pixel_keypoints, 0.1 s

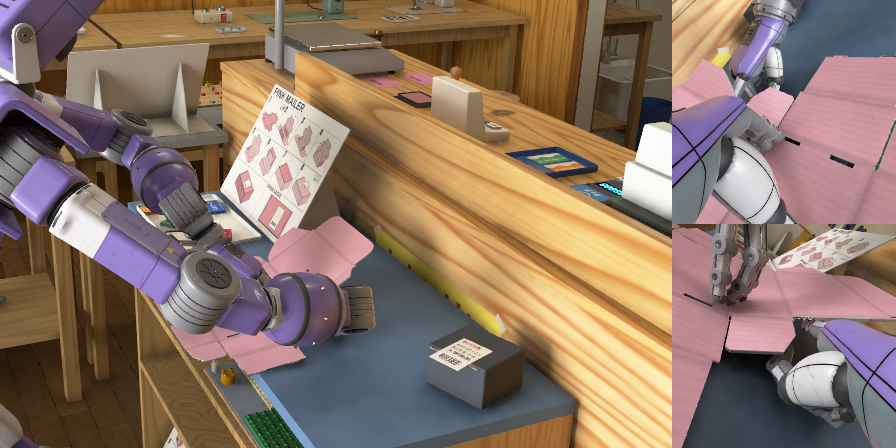R -13 220 1832, -7 76 65, -13 -65 75, 0, tips 41 81 90, 26 145 96, 6 38 67, -9 35 62. L -177 163 1844, -1 93 38, -98 -7 16, 96, tips 15 12 123, 21 -106 124, 4 -107 125, -12 -106 122. Base. Camera 1670, 3 -93 -37

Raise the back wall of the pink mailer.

R496606500493681500491669500t500500500i502504494m500500500r500500500 L403516493373601493435610493t500500500i500500500m500500501r500500500 B500500500
